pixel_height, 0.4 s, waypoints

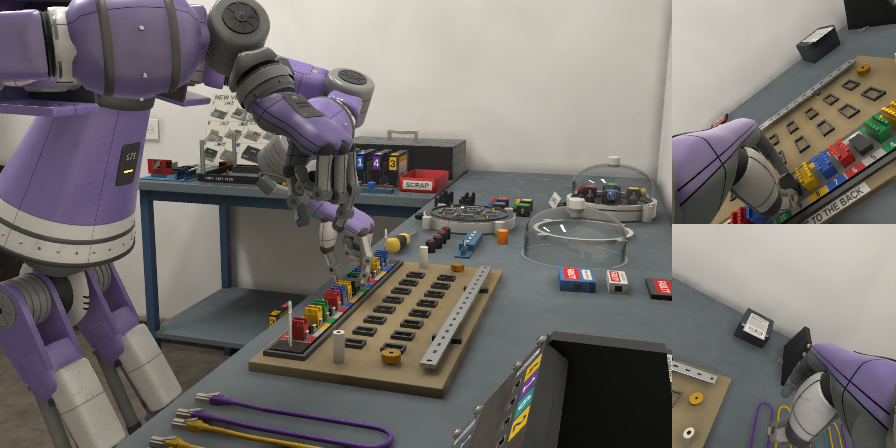R -17 165 806, 0 100 -1, 82 -1 -57, 19, tips 15 23 124, 15 70 125, 7 44 74, -10 40 66. L 21 333 1144, 5 100 -2, -94 6 35, 9, tips 15 -32 124, 15 -65 125, 7 -45 62, -10 -43 55. Base. Camera 384, 0 21 98, 100 0 0

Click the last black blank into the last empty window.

R320216218t500500500i500500500m500500500r500500499 L347278047499500503491t501487496i502512497m500500500r500500500 B500500500
